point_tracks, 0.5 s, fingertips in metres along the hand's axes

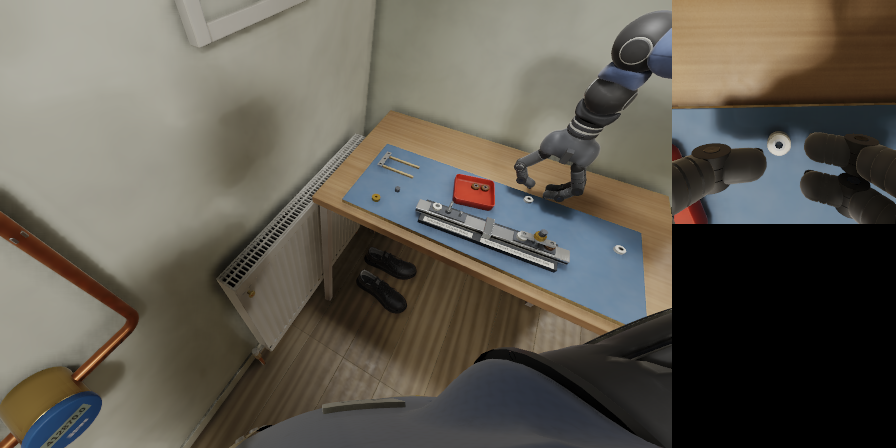R 542 -92 779, 0 63 78, 81 45 -37, 25, tips 0 -24 158, 15 24 160, -15 23 160. Base. Camera 607, 1 -62 -78
0: (564.3, 152.4, 0.686)
1: (528.0, 185.4, 0.787)
2: (545.8, 192.3, 0.771)
3 thumb: (0.000, -0.024, 0.158)
4 index: (0.015, 0.024, 0.160)
5 middle: (-0.015, 0.023, 0.160)
base: (0.000, 0.000, 0.000)

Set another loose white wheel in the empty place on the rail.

0: (560.6, 157.0, 0.691)
1: (524.5, 188.9, 0.793)
2: (542.1, 196.0, 0.777)
